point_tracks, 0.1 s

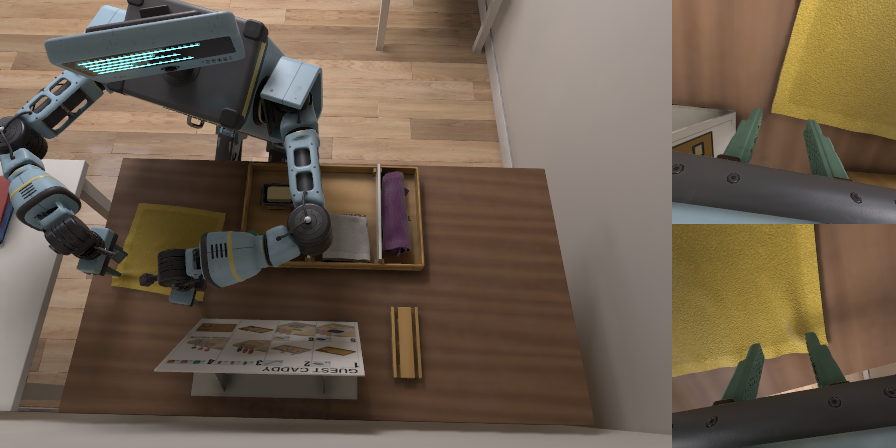R -587 107 1143, 7 39 92, -13 91 -38, 46. L -371 176 1114, -9 38 92, 13 -91 39, 46. Base. Camera 1157, 1 -39 -92
0: (91.5, 247.3, 1.033)
1: (121.8, 251.0, 1.155)
2: (113.7, 274.2, 1.130)
10: (183.5, 277.7, 1.004)
11: (197.8, 277.7, 1.127)
12: (191.2, 302.1, 1.101)
base: (0.000, 0.000, 0.000)

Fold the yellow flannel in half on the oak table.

0: (96.1, 241.7, 1.033)
1: (126.9, 246.1, 1.155)
2: (116.0, 268.7, 1.131)
10: (177.7, 275.9, 1.000)
11: (195.2, 276.3, 1.123)
12: (185.3, 300.1, 1.097)
